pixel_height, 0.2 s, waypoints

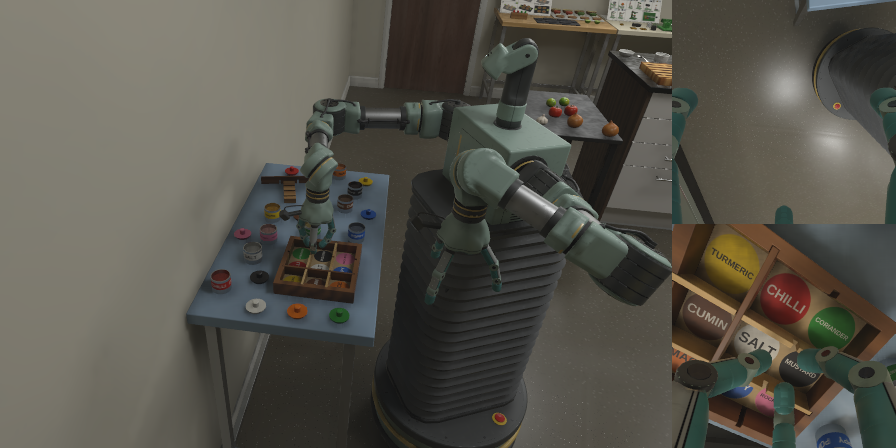R -25 830 1104, -3 100 -1, 9 1 100, 25, tips 0 -20 147, 18 11 147, -18 11 147. L 259 643 762, 0 100 0, -29 0 96, 142, tips 0 82 147, 71 -41 147, -71 -41 147. Base. Camera 908, 2 57 82, 100 -4 0

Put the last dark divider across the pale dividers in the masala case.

R308228076500496499501t500500499i500500500m500500499 L453277265500500500500 B500500500
